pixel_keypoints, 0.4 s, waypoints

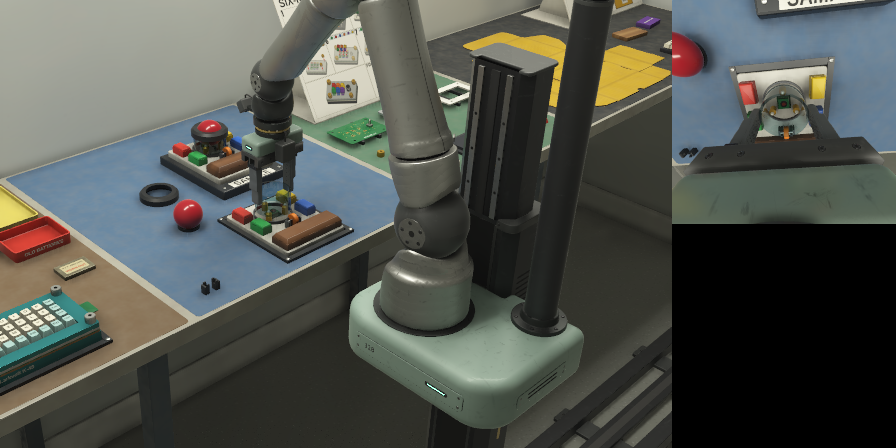R -118 -62 1734, -3 86 50, 71 -33 62, 67. Base. Camera 883, 3 -86 -50

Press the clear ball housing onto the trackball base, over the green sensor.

R436369502421465504451445501 B500500500
